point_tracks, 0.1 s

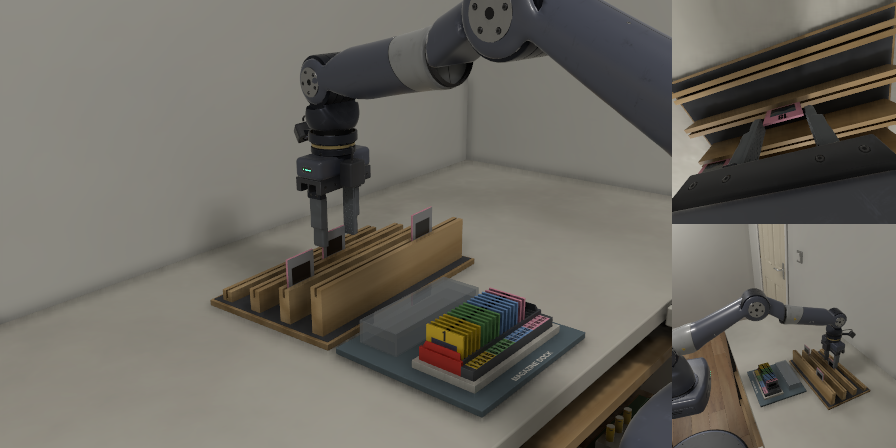R 0 12 1117, 3 95 33, 65 -27 71, 56. Base. Camera 458, -3 -94 -33
0: (332.5, 151.4, 1.078)
1: (317.9, 238.2, 1.090)
2: (351.6, 224.0, 1.145)
base: (0.000, 0.000, 0.000)

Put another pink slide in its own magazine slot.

0: (332.5, 151.2, 1.078)
1: (320.6, 236.9, 1.095)
2: (349.0, 224.9, 1.140)
